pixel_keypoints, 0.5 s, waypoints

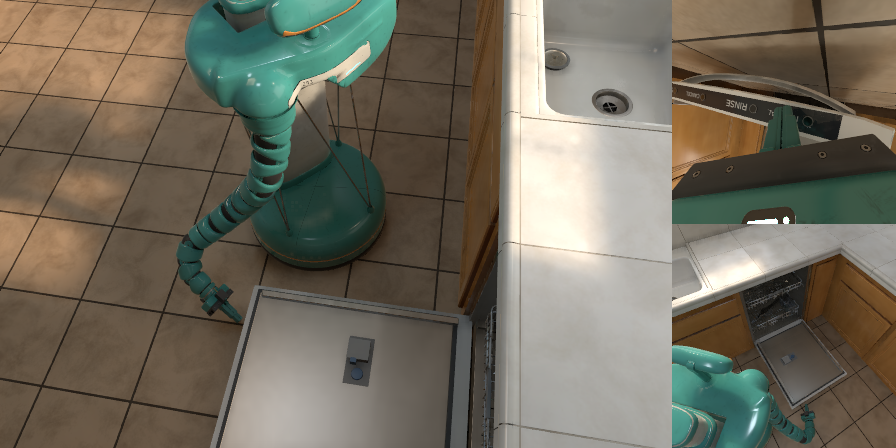R -344 331 1938, 73 68 3, 44 -51 74, 0. Camera 1925, -4 -53 -85

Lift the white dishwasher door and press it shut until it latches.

R380614524402652522407643526
